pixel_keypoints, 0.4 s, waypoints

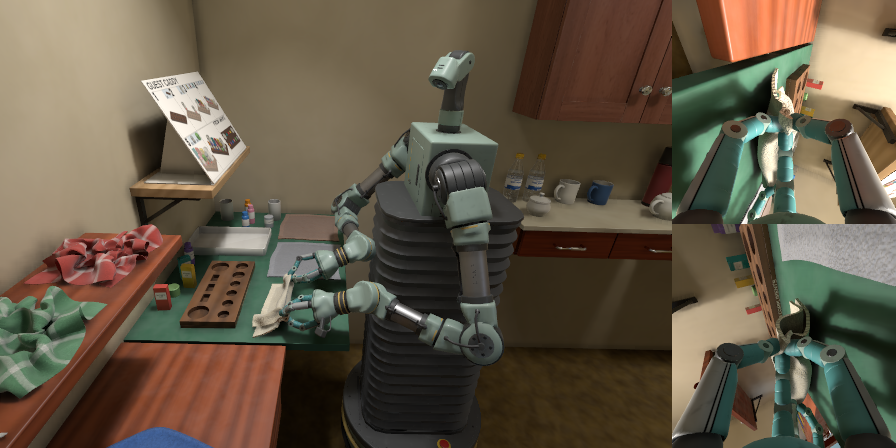R -136 169 1172, -92 38 -4, 38 89 -24, 4, tips 0 -12 144, 7 4 143, -9 3 143. L -136 246 1011, -94 24 25, -34 -43 -84, 6, tips 0 13 145, 7 -4 142, -11 -4 144. Base. Camera 1511, 4 -90 -43

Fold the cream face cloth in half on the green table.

R492557500455572501459586499t500515491i482489487m520491486 L491621501448632504452634497t500484490i482511488m520510486 B500500500
